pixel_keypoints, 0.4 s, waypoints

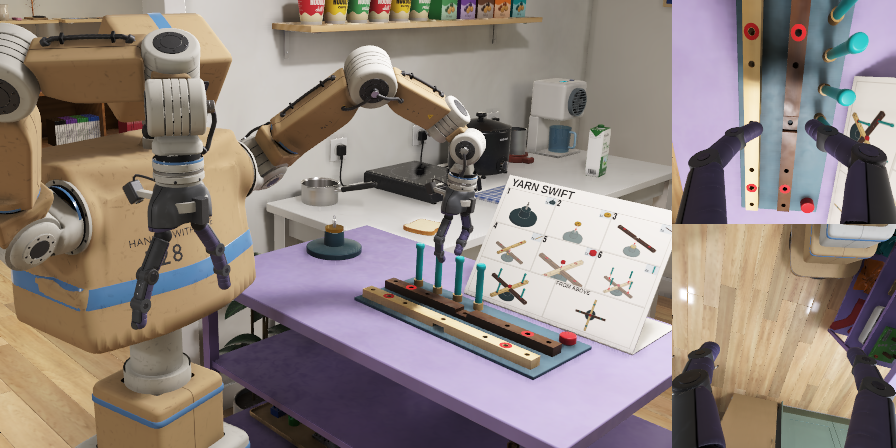R -188 90 967, -2 95 30, 55 -24 80, 126, tips 0 -74 146, 0 74 147. L 244 61 1668, -10 93 36, 67 -21 71, 43, tips 0 30 146, 0 -29 147. Base. Camera 705, 1 -95 -30

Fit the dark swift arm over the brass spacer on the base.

R344468500305637500388581500 L647502485649575485629587484t500500500i500500500 B500500500
